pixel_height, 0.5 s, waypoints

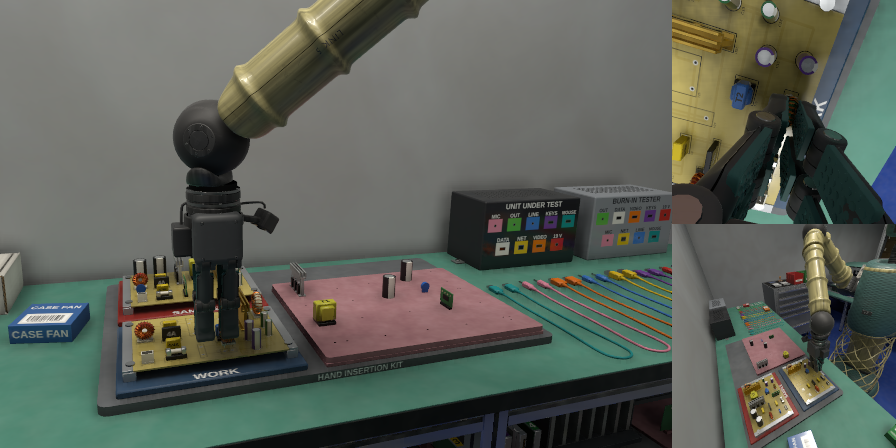R -142 284 641, 0 100 0, 35 0 -94, 7. Camera 359, 1 23 97, 100 -3 0

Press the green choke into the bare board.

R216331063500499500493
